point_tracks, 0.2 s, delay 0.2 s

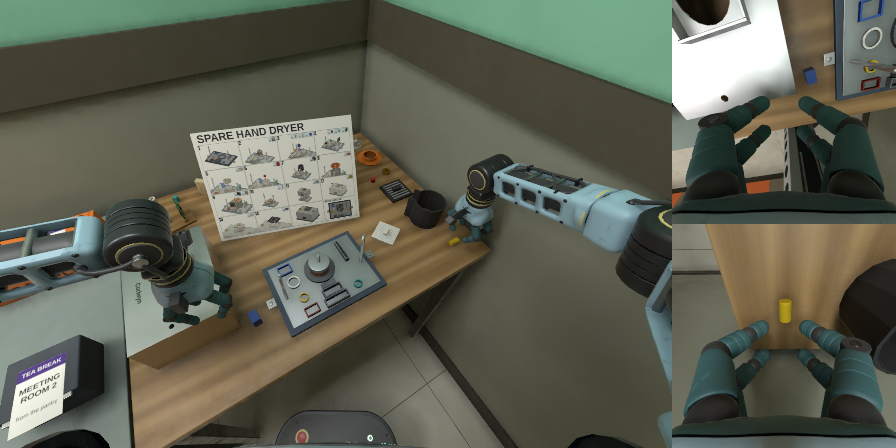R 360 17 742, 15 56 82, -50 -67 55, 31, tips 18 -23 131, 19 24 131, -19 23 131, -19 -24 131. L -238 153 492, 0 64 77, 97 -20 16, 29, tips 19 23 131, 19 -22 131, -19 -23 131, -19 23 131. Base. Camera 1460, 0 -63 -78
0: (476.0, 202.3, 0.644)
1: (470.7, 235.3, 0.728)
2: (456.9, 222.9, 0.756)
3: (0.018, -0.023, 0.131)
4: (0.019, 0.024, 0.131)
5: (-0.019, 0.023, 0.131)
6: (-0.019, -0.024, 0.131)
10: (176.9, 274.3, 0.400)
11: (220.3, 302.5, 0.496)
12: (192.8, 309.1, 0.488)
13: (0.019, 0.023, 0.131)
14: (0.019, -0.022, 0.131)
15: (-0.019, -0.023, 0.131)
16: (-0.019, 0.023, 0.131)
base: (0.000, 0.000, 0.000)

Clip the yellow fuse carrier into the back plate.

0: (471.4, 208.6, 0.662)
1: (467.1, 239.8, 0.747)
2: (453.7, 227.5, 0.774)
4: (0.019, 0.023, 0.131)
5: (-0.019, 0.024, 0.131)
10: (177.0, 274.2, 0.400)
11: (220.4, 302.5, 0.496)
12: (192.9, 309.0, 0.489)
13: (0.019, 0.022, 0.131)
